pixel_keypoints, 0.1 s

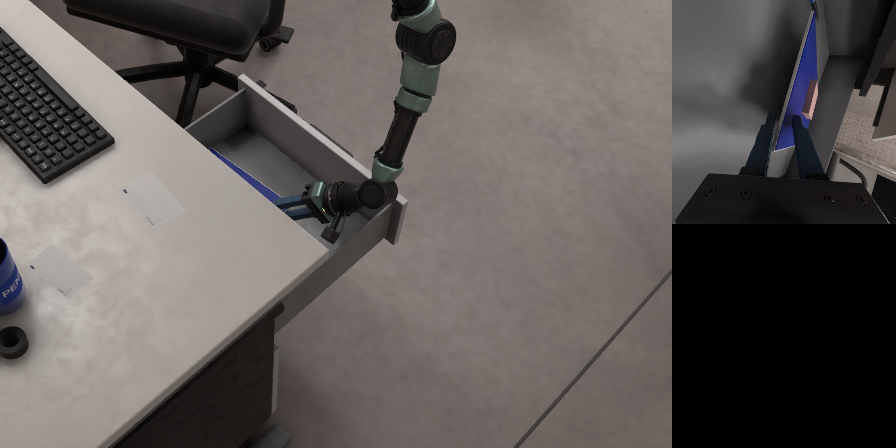R -128 -24 1709, -85 15 50, -48 -59 -65, 24. Camera 1815, 8 -57 -82

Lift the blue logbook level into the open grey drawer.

R485466500445495503433478507
